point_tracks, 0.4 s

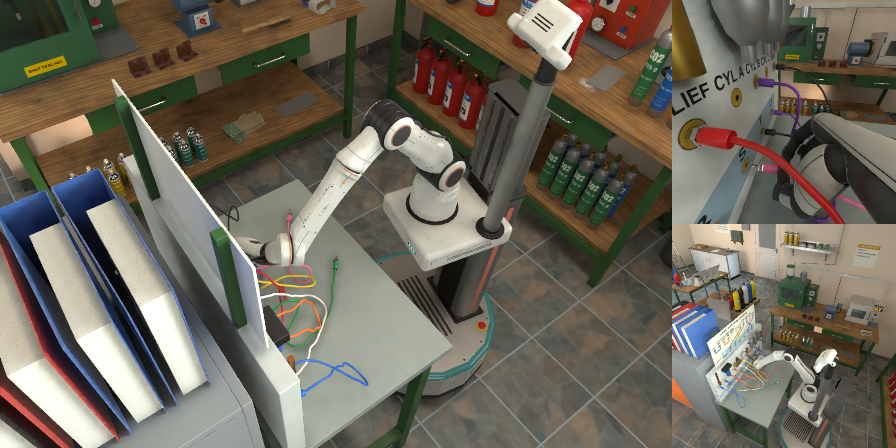R -326 162 1614, -49 73 48, -47 -68 55, 0, tips 25 56 156, 29 74 158, 9 64 89, -14 61 79, -31 59 72. Base. Camera 1409, 1 -64 -77
0: (242.3, 248.9, 1.557)
1: (227.0, 279.6, 1.609)
2: (224.6, 274.7, 1.620)
3: (0.025, 0.056, 0.156)
4: (0.029, 0.074, 0.158)
5: (0.009, 0.064, 0.089)
6: (-0.014, 0.061, 0.079)
7: (-0.031, 0.059, 0.072)
base: (0.000, 0.000, 0.000)

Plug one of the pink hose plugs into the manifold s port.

0: (241.5, 249.0, 1.555)
1: (226.6, 279.6, 1.609)
2: (224.2, 274.6, 1.620)
3: (0.027, 0.073, 0.146)
4: (0.030, 0.059, 0.148)
6: (-0.015, 0.062, 0.079)
7: (-0.030, 0.059, 0.073)
